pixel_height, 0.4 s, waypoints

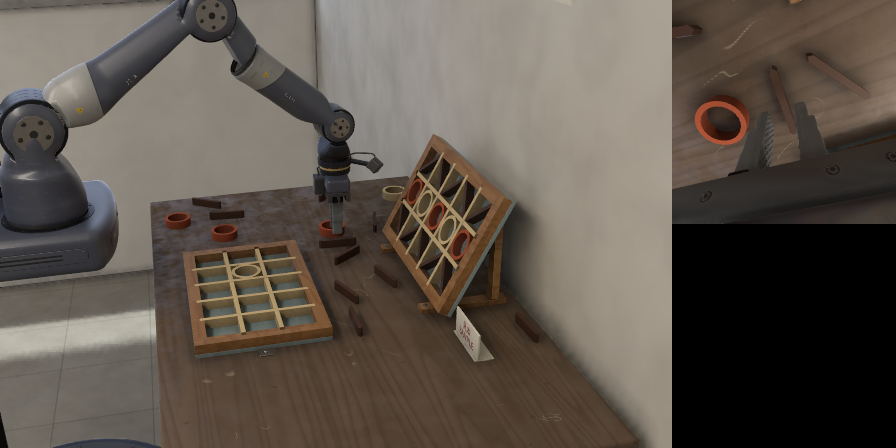R -16 705 1585, 0 100 0, 14 0 -99, 23. Base. Camera 755, -1 41 91, 100 2 0

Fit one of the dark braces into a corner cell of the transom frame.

R337238017500499500500 B500500500
